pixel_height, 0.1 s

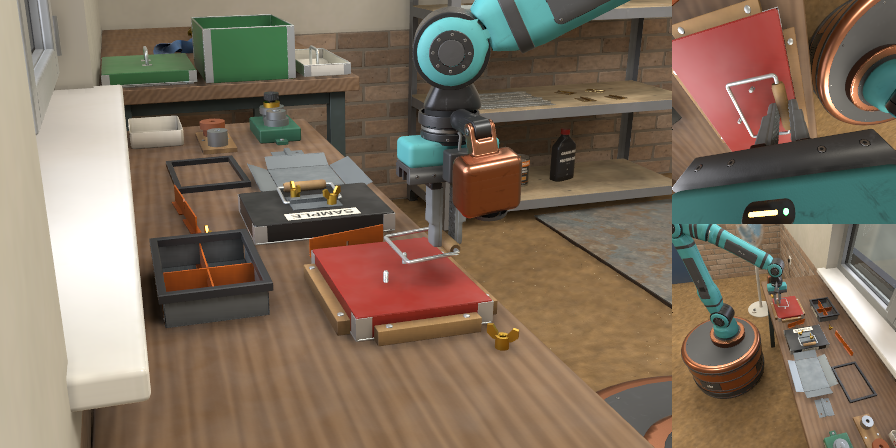R 128 347 926, 0 100 0, 97 0 26, 15. Camera 421, 0 34 94, 100 1 0

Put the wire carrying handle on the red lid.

R444238068500500500485
